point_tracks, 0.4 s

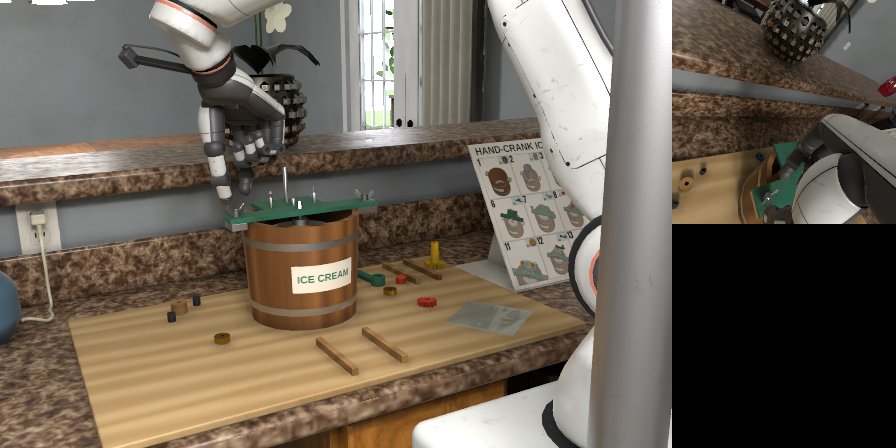R -161 -59 1055, 2 97 24, 34 -23 91, 23, tips 21 35 177, 21 98 178, 9 62 105, -14 57 93, -31 56 85. Base. Camera 430, -3 -97 -24
0: (229.9, 110.0, 1.026)
1: (227.9, 188.4, 1.035)
2: (240.8, 183.5, 1.074)
3: (0.021, 0.035, 0.177)
4: (0.021, 0.098, 0.178)
5: (0.009, 0.062, 0.105)
6: (-0.014, 0.057, 0.093)
7: (-0.031, 0.056, 0.085)
base: (0.000, 0.000, 0.000)

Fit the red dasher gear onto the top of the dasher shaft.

0: (229.5, 104.9, 1.024)
1: (227.7, 183.5, 1.033)
2: (240.5, 178.9, 1.072)
3: (0.021, 0.036, 0.177)
4: (0.021, 0.099, 0.178)
7: (-0.031, 0.056, 0.084)
